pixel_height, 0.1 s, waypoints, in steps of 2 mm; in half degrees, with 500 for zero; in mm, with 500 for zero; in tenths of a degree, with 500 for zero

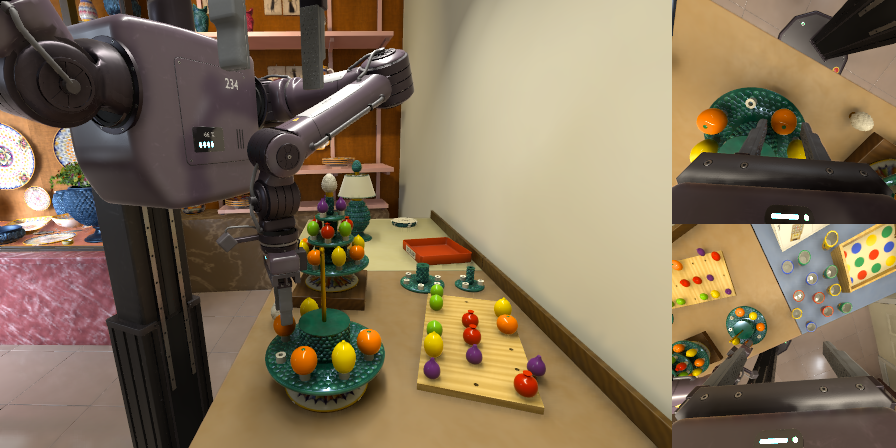R -46 -61 313, 0 100 0, -40 0 -92, 110. L -103 302 553, 0 100 0, -32 0 95, 48. Base. Camera 1290, -1 25 97, 100 2 0

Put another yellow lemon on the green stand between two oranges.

R280065676500500500500 L295272526500501500500 B500500500
